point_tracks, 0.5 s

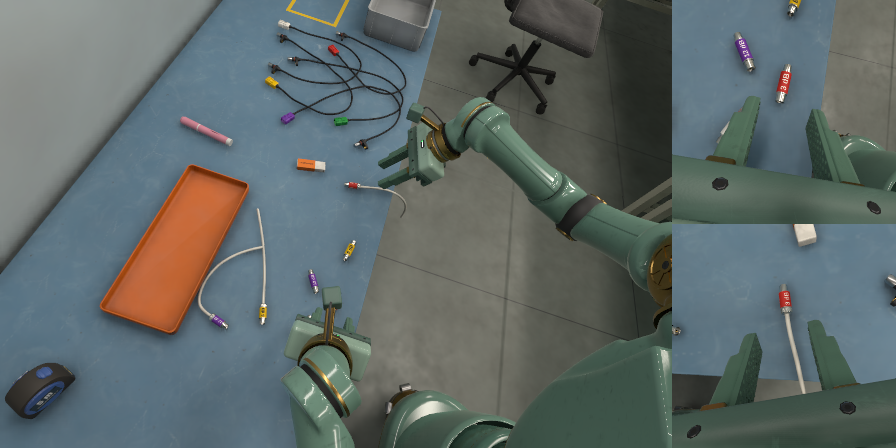R 101 -104 821, -71 32 63, 6 -86 50, 40. L -6 157 653, 6 -14 99, 95 32 -1, 40. Camera 706, 16 -49 -86
0: (435.3, 146.6, 0.745)
1: (384.3, 184.3, 0.806)
2: (384.3, 160.5, 0.836)
10: (325.7, 354.0, 0.535)
11: (349.2, 325.8, 0.653)
12: (314.0, 313.8, 0.654)

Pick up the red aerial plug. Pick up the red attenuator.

0: (411.0, 154.5, 0.766)
1: (363.0, 185.3, 0.834)
2: (364.4, 170.0, 0.854)
10: (328.5, 332.6, 0.581)
11: (346.0, 309.1, 0.699)
12: (323.7, 300.6, 0.700)
